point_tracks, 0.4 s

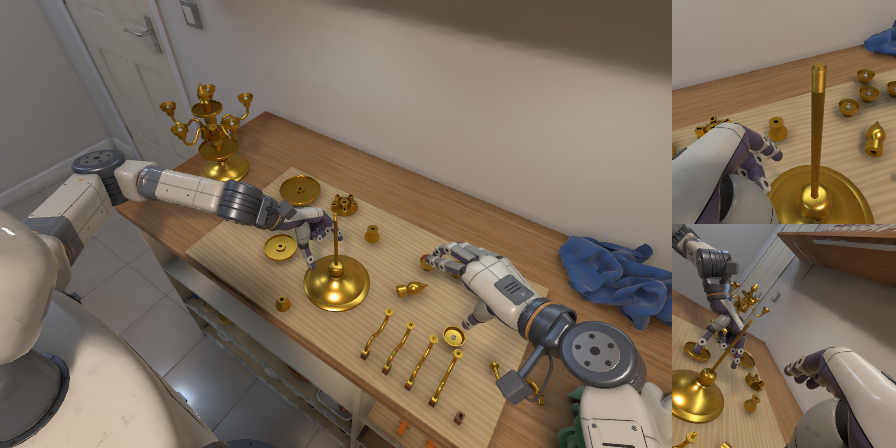R 186 107 594, -26 23 94, -43 -90 10, 96, tips 15 -12 123, 21 106 124, 4 106 125, -13 107 122, -28 104 102. L -24 57 802, 41 80 44, -59 60 -54, 56, tips 15 1 125, 15 -97 126, 7 -44 74, -10 -40 66, -21 -39 59. Base. Camera 1603, -1 -67 -74
0: (500.6, 283.8, 0.481)
1: (466.9, 322.5, 0.588)
2: (433.5, 256.9, 0.599)
3: (0.015, -0.012, 0.123)
4: (0.021, 0.106, 0.124)
5: (0.004, 0.106, 0.125)
6: (-0.013, 0.107, 0.122)
7: (-0.028, 0.104, 0.102)
10: (299.4, 203.7, 0.750)
11: (313.3, 260.3, 0.782)
12: (334.5, 238.1, 0.823)
13: (0.015, 0.001, 0.125)
14: (0.015, -0.097, 0.126)
15: (0.007, -0.044, 0.074)
16: (-0.010, -0.040, 0.066)
17: (-0.021, -0.039, 0.059)
base: (0.000, 0.000, 0.000)

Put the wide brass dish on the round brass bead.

10: (299.4, 203.7, 0.750)
11: (311.0, 262.7, 0.778)
12: (336.5, 236.0, 0.827)
13: (0.015, 0.012, 0.123)
14: (0.015, -0.105, 0.124)
